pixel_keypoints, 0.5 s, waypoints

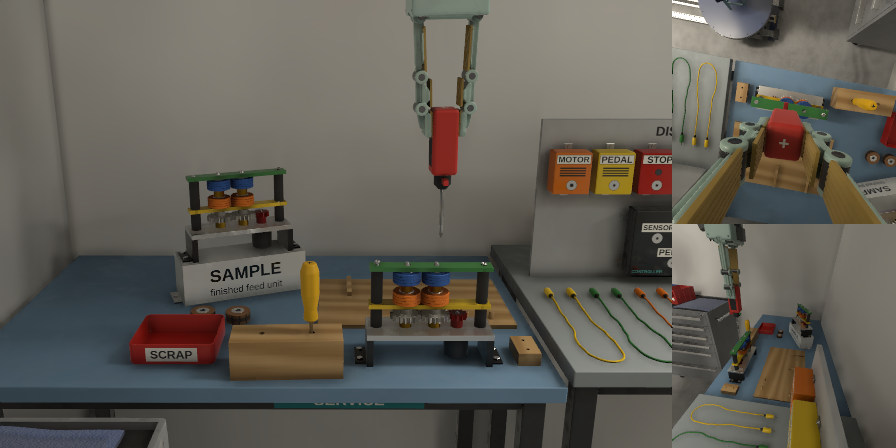R 175 -168 1144, 2 96 29, -100 3 -4, 41. Camera 563, 0 -96 -29

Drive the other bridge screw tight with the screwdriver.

R548253506562366506532365506
